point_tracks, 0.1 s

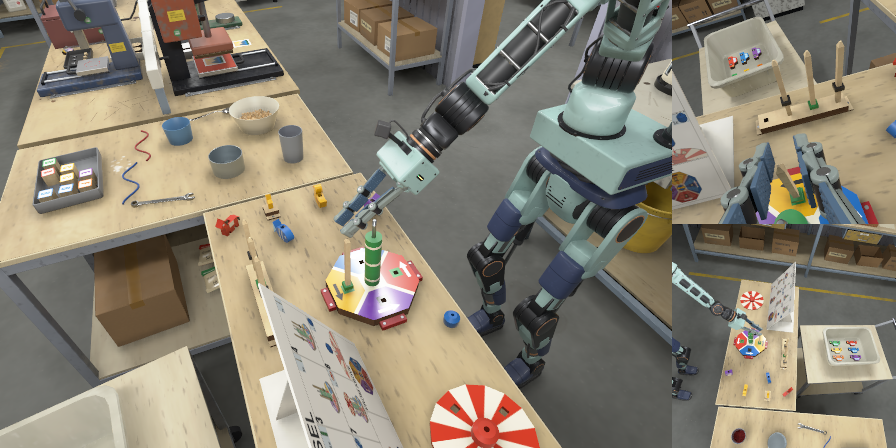R 24 -6 792, -68 68 28, -35 -63 69, 24. Base. Camera 743, -3 -73 -68
0: (393.3, 174.8, 0.759)
1: (352.3, 227.4, 0.777)
2: (343.6, 213.0, 0.808)
base: (0.000, 0.000, 0.000)

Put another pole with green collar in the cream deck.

0: (364.9, 172.6, 0.762)
1: (324.2, 225.4, 0.777)
2: (315.7, 209.8, 0.809)
